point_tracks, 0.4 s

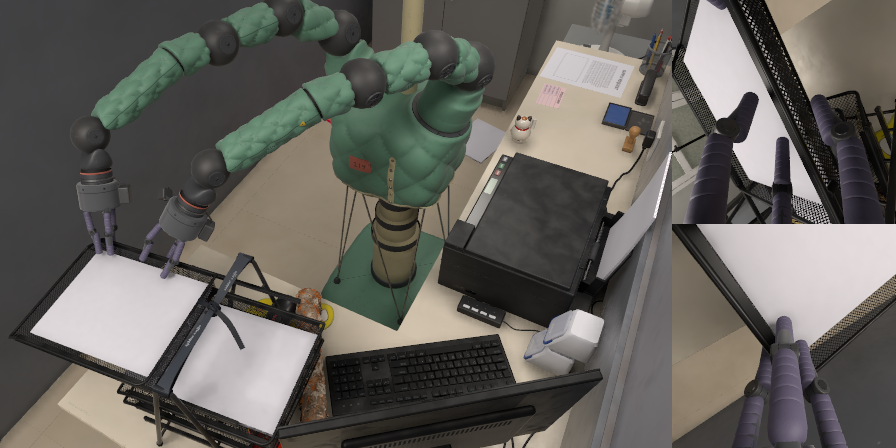R -495 51 1238, 2 96 29, -34 28 -90, 22. L -370 80 1199, -52 77 37, 33 -22 92, 54. Camera 1948, -4 -67 -75
0: (98.3, 192.7, 1.203)
1: (112.9, 243.5, 1.257)
2: (99.5, 249.6, 1.220)
10: (183.0, 216.8, 1.155)
11: (169.0, 256.3, 1.233)
12: (147.5, 266.1, 1.165)

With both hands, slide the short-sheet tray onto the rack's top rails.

0: (98.3, 192.0, 1.201)
1: (109.9, 244.4, 1.246)
2: (103.4, 247.4, 1.228)
10: (178.2, 212.4, 1.168)
11: (163.2, 255.4, 1.236)
12: (142.7, 262.1, 1.169)
